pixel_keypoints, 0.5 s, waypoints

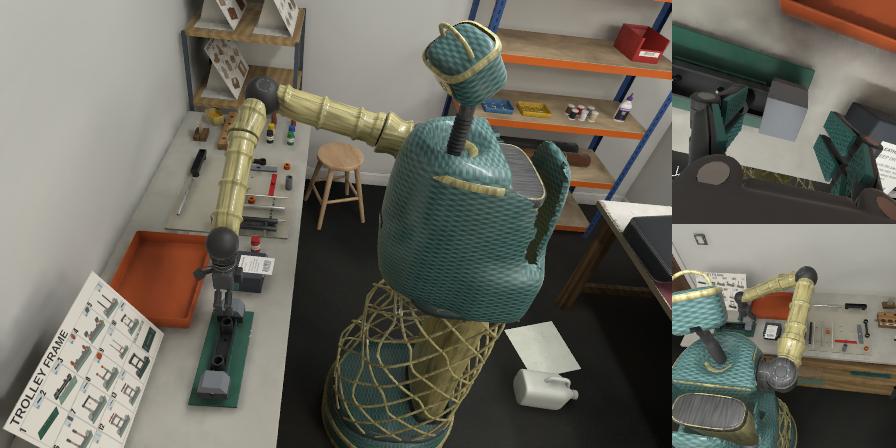R -326 225 1397, -10 75 66, 2 -66 75, 86. Base. Camera 1223, 10 -75 -65

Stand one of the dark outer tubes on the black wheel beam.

R389566494388630492394584497 B500500500
